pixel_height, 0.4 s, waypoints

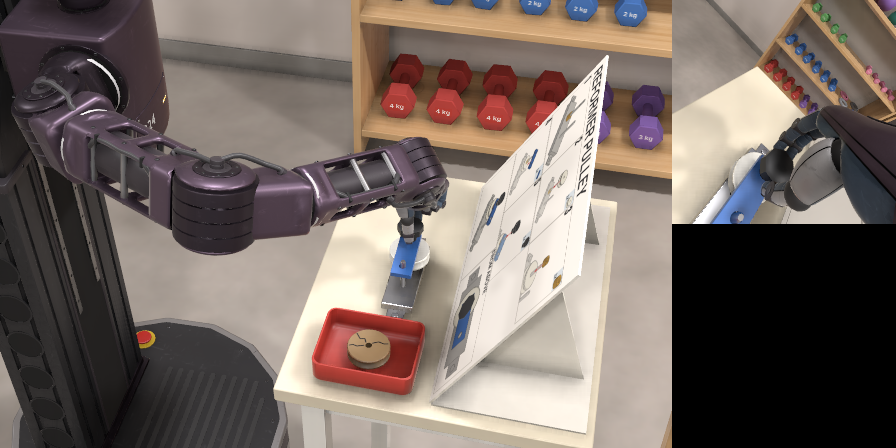R 75 981 1060, 0 100 -2, 18 2 98, 29, tips 12 19 104, 20 60 105, 5 60 105, -8 34 52, -18 34 47. Base. Camera 1063, -2 68 74, 100 3 0

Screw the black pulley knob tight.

R409224083502559499485t502518494i498488497m500490497r500500497l500501498 B500500500
